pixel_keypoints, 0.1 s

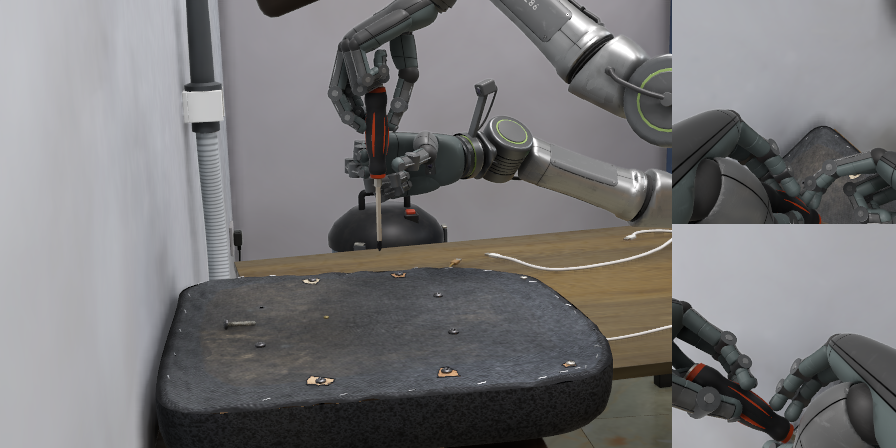R 61 -78 1443, -32 23 -92, -95 -3 32, 28, tips 18 33 147, 28 79 149, 7 79 149, -11 48 79, -25 47 70. L 53 -134 1428, 2 99 14, 100 0 -8, 15, tips 17 -39 148, 27 -68 147, 6 -76 149, -12 -51 67, -26 -50 60. Camera 672, -4 -97 -23

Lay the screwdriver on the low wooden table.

R569386495t500500500i500500500m500500500r500500500l500500499 L539202500548342500533343499t499481494i500501500m500518492r500500499l501500500
